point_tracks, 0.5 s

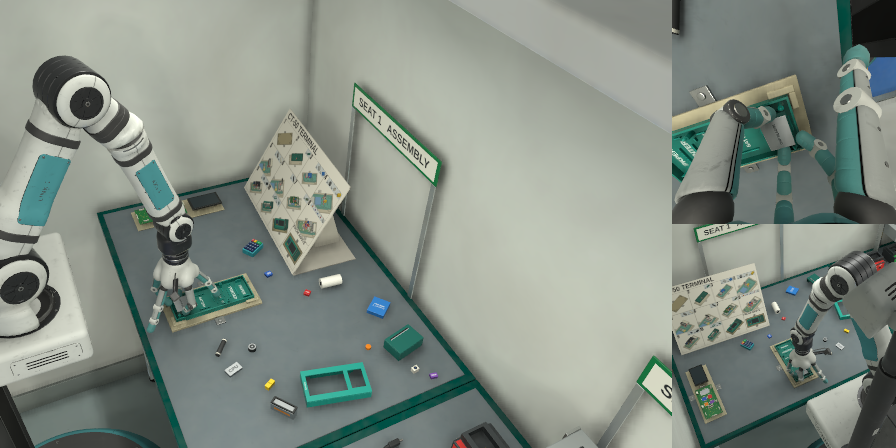R -392 196 1516, -11 79 60, -71 -49 50, 40, tips 0 -30 147, 98 -31 142, 14 19 145, -18 25 147, -94 -30 143. Base. Camera 1182, 7 -77 -64
0: (175.2, 266.0, 1.444)
1: (184.4, 308.8, 1.501)
2: (170.3, 295.5, 1.531)
3: (0.000, -0.030, 0.147)
4: (0.098, -0.031, 0.142)
5: (0.014, 0.019, 0.145)
6: (-0.018, 0.025, 0.147)
7: (-0.094, -0.030, 0.143)
base: (0.000, 0.000, 0.000)

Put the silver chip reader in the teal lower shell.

0: (175.2, 267.1, 1.445)
1: (182.6, 308.1, 1.506)
2: (172.1, 298.1, 1.529)
3: (0.000, -0.024, 0.144)
4: (0.102, -0.033, 0.138)
5: (0.015, 0.020, 0.146)
6: (-0.015, 0.017, 0.144)
7: (-0.094, -0.031, 0.142)
